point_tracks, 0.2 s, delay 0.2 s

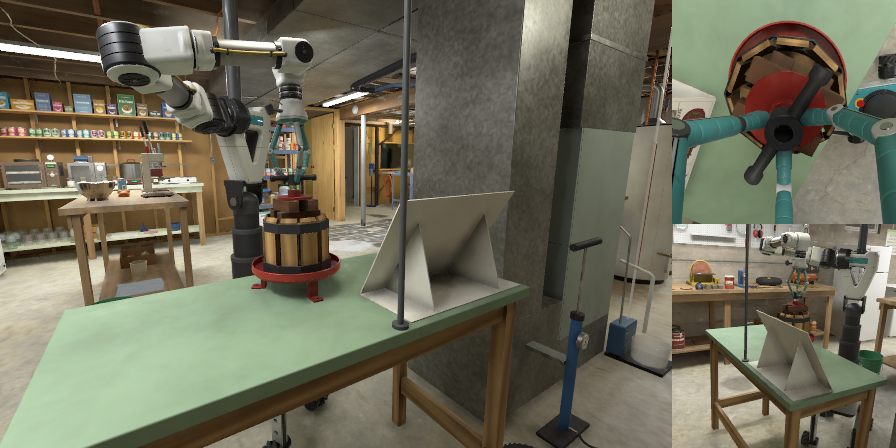R -113 -124 893, 3 99 15, -43 -12 89, 27, tips 0 -21 199, 19 9 199, -15 9 198. Base. Camera 342, -1 -98 -18
0: (291.5, 131.8, 0.876)
1: (296.3, 177.3, 0.873)
2: (290.8, 177.3, 0.914)
3: (0.000, -0.021, 0.199)
4: (0.019, 0.009, 0.199)
5: (-0.015, 0.009, 0.198)
base: (0.000, 0.000, 0.000)

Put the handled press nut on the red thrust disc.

0: (292.6, 132.3, 0.873)
1: (289.9, 178.0, 0.878)
2: (296.9, 177.8, 0.906)
3: (0.001, -0.003, 0.194)
4: (0.000, -0.006, 0.191)
5: (-0.005, -0.002, 0.194)
